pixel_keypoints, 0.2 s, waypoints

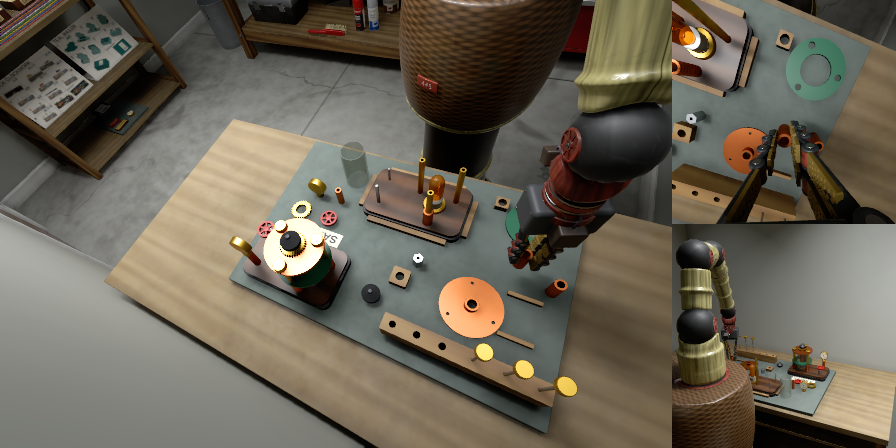R 326 53 555, 18 49 85, 98 -3 -20, 18. Base. Camera 668, -19 -49 -85

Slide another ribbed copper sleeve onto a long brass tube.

R709453471672516473691511479 B500500500
